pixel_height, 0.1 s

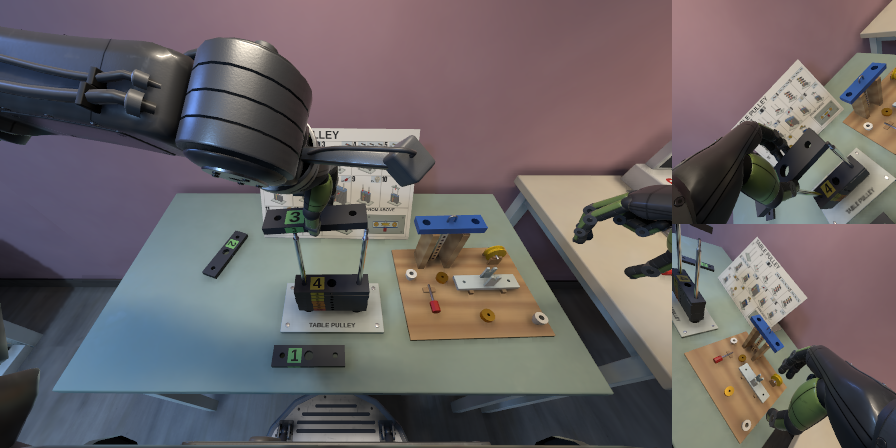R 397 300 211, -1 100 0, -41 -1 91, 52, tips 15 13 124, 24 80 125, 7 81 125, -10 40 66, -21 39 60. L -25 263 252, -3 100 4, -18 3 -98, 34, tips 14 -20 124, 23 -71 126, 6 -67 126, -10 -43 56, -22 -42 51. Base. Head 0 49. Camera 583, 0 75 66, 100 0 0

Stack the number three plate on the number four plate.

R609250283500500500499t500499500i500500500m500501500r500500499l500500500 L320211323503500505485t503469491i498516496m500516493r500500500l500500500 B500500500
